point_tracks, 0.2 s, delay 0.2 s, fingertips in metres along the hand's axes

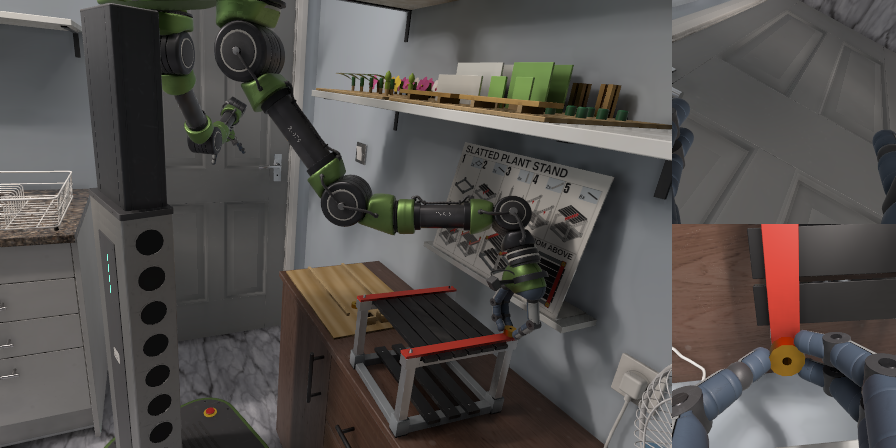R 368 219 888, -8 93 35, -39 -35 85, 16, tips 0 -17 145, 12 16 145, -12 16 146. L -497 -315 1947, -6 68 73, -76 45 -47, 126, tips 0 75 145, 12 -74 147, -12 -74 147. Base. Camera 1471, 8 -94 -32
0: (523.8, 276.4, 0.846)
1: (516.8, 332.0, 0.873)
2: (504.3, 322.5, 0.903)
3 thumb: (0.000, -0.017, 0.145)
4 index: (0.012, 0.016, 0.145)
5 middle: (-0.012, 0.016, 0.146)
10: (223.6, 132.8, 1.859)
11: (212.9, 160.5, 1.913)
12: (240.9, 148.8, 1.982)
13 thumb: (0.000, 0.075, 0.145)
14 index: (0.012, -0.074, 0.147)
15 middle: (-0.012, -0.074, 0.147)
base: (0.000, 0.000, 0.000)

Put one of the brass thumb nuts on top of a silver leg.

0: (522.6, 276.2, 0.848)
1: (510.9, 330.6, 0.877)
2: (509.6, 324.8, 0.898)
3 thumb: (0.000, -0.018, 0.145)
4 index: (0.012, 0.017, 0.145)
5 middle: (-0.012, 0.017, 0.146)
10: (223.7, 132.7, 1.859)
11: (213.0, 160.4, 1.913)
12: (240.9, 148.7, 1.982)
